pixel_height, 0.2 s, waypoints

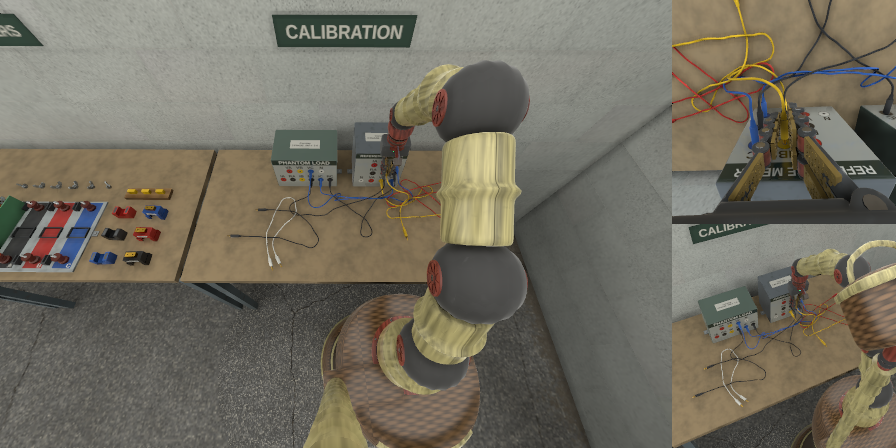R 197 769 633, 0 100 8, -100 0 -1, 10. Base. Camera 925, 0 88 47, 100 0 0

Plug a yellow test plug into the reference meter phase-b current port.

R386169158501500500490 B500501500
